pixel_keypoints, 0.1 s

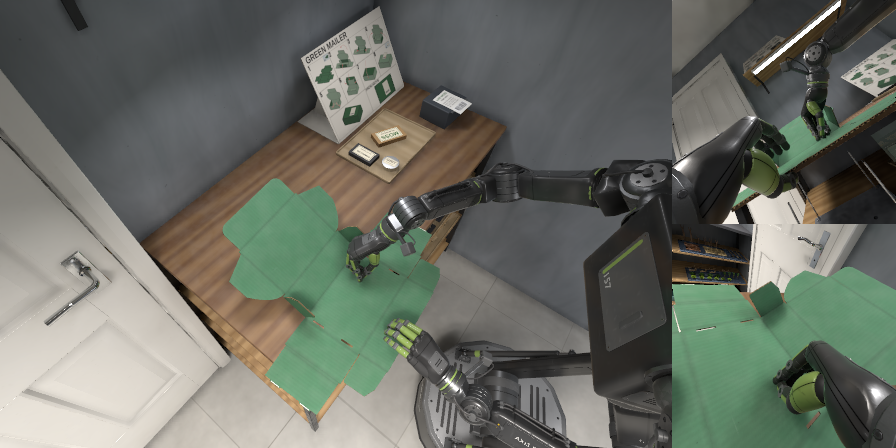R 67 137 996, -2 79 61, -100 0 -3, 0, tips 14 44 120, 23 51 126, 4 48 122, -12 46 118, -27 53 109. L 149 259 909, -65 -21 73, 35 77 53, 35, tips 15 -21 125, 21 -71 126, 4 -71 126, -13 -72 122, -28 -74 109. Base. Camera 1770, 0 -58 -82

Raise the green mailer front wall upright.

R528529514531579512521579512t499498501i500500500m499505503r499505503l500500500 L598683477562664484555643493t500499500i500500500m500500500r500500500l500499500
